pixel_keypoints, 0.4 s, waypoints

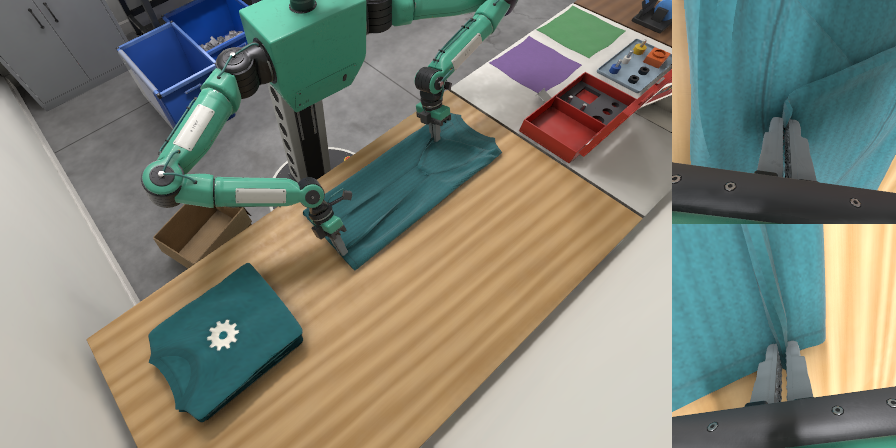R 18 77 1186, 43 79 45, 48 22 -85, 6. L 343 -301 1375, 26 69 68, 58 46 -68, 4. Base. Camera 1900, -7 -51 -86

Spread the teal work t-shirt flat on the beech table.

R489491488501532503508539496 L596324496601371498593365504 B500500500
